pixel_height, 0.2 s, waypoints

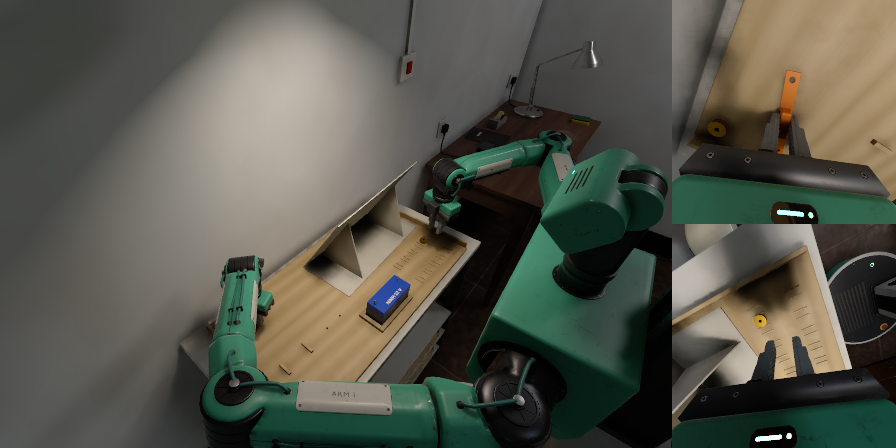R 320 756 859, -1 100 0, 55 0 -83, 24. L -232 847 570, -1 100 0, 94 0 -33, 13. Camera 882, -1 65 76, 100 1 0

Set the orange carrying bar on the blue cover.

R435226125 L273312057500501500495
